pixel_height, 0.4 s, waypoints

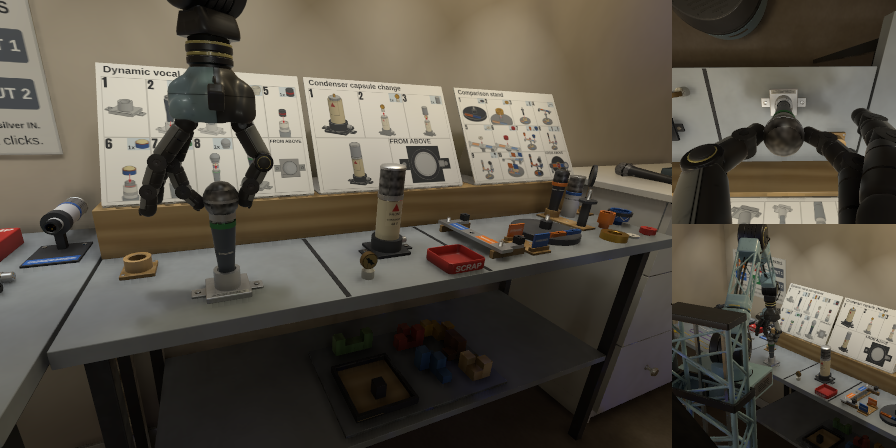R -171 129 495, 0 100 0, -95 0 -31, 45, tips 0 -36 176, 30 94 176, 0 33 178, -30 95 176. Camera 293, 1 33 95, 100 -3 0

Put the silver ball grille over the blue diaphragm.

R219194163500595499485t500512497i500500500m500482496r500500500
